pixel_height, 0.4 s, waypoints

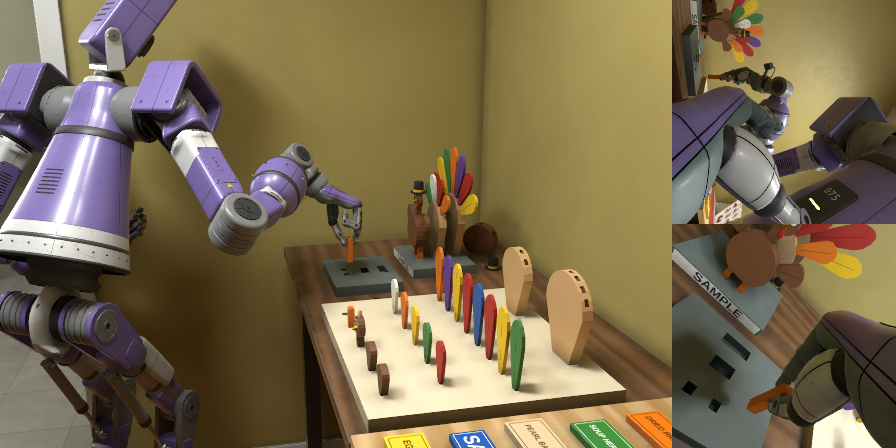R 19 465 1548, 11 97 -19, 98 -8 18, 0, tips 15 36 124, 16 58 125, 6 45 63, -10 43 56. L -540 404 1604, 21 -70 -69, -97 -4 -25, 96, tips 15 12 123, 21 -106 124, 4 -106 125, -13 -107 122. Base. Camera 583, -1 27 96, 100 3 0

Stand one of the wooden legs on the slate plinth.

R343240096500500500499t501512496i502490496m500500500r500499500 L114213178 B500500500
